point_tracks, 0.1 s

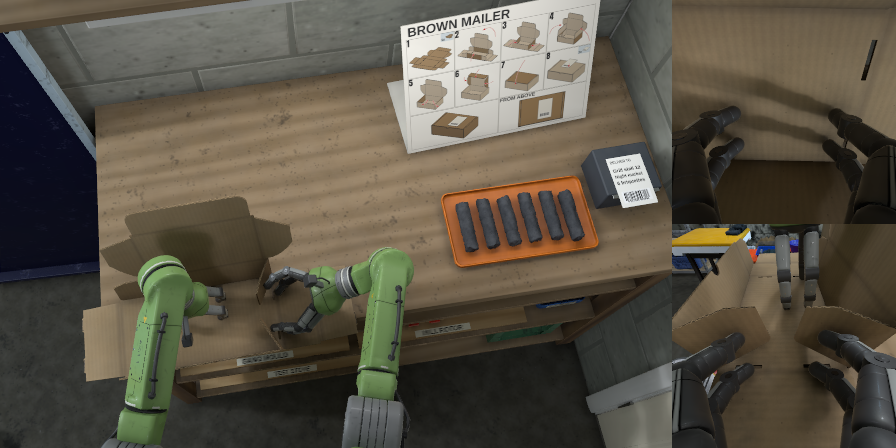R -117 165 1386, -87 32 38, -18 -92 36, 71, tips 18 -46 147, 18 41 147, -18 34 147, -18 -41 147. L -287 178 1401, 0 31 95, -99 16 -5, 85, tips 18 51 147, 18 -50 147, -18 -50 147, -18 50 147. Base. Camera 2204, -1 -37 -93
0: (328.5, 288.1, 1.340)
1: (280.5, 326.9, 1.370)
2: (273.8, 283.6, 1.403)
3: (0.018, -0.046, 0.147)
4: (0.018, 0.041, 0.147)
5: (-0.018, 0.034, 0.147)
6: (-0.018, -0.041, 0.147)
10: (181.4, 298.5, 1.287)
11: (168.3, 314.8, 1.399)
12: (219.8, 306.1, 1.404)
13: (0.018, 0.051, 0.147)
14: (0.018, -0.050, 0.147)
15: (-0.018, -0.050, 0.147)
16: (-0.018, 0.050, 0.147)
base: (0.000, 0.000, 0.000)

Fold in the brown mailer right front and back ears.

0: (315.5, 290.0, 1.341)
1: (267.9, 330.0, 1.370)
2: (261.1, 284.1, 1.404)
3: (0.018, -0.048, 0.147)
4: (0.018, 0.046, 0.147)
5: (-0.018, 0.046, 0.147)
6: (-0.018, -0.046, 0.147)
10: (183.3, 301.9, 1.300)
11: (173.2, 316.8, 1.412)
12: (217.2, 309.6, 1.417)
13: (0.017, 0.045, 0.147)
14: (0.018, -0.047, 0.148)
